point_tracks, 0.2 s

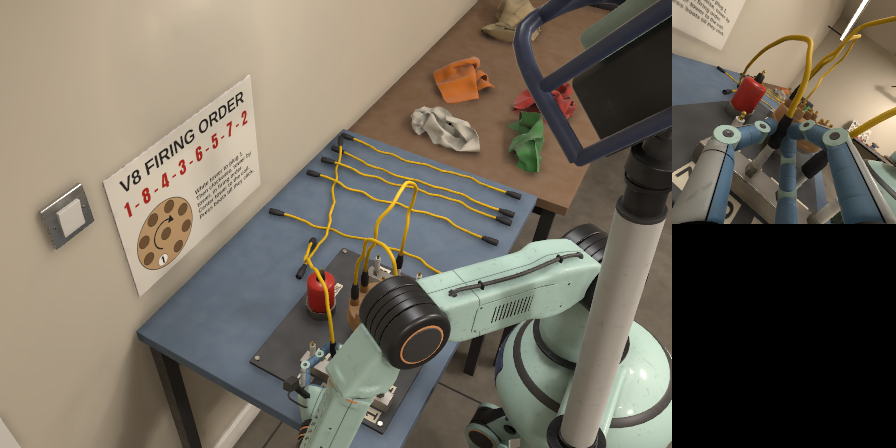R 0 239 1174, 20 -74 64, 97 7 -22, 7, tips 0 -16 146, 8 7 143, -3 8 140. Base. Camera 1904, 1 -73 -69
0: (321.0, 409.9, 1.097)
1: (327.9, 349.4, 1.177)
2: (342.1, 351.1, 1.171)
3: (0.000, -0.016, 0.146)
4: (0.008, 0.007, 0.143)
5: (-0.003, 0.008, 0.140)
base: (0.000, 0.000, 0.000)

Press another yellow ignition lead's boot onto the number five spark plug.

0: (321.5, 409.3, 1.095)
1: (328.9, 348.8, 1.175)
2: (341.9, 350.4, 1.169)
3: (0.000, 0.007, 0.132)
4: (-0.013, -0.008, 0.126)
5: (0.008, -0.005, 0.129)
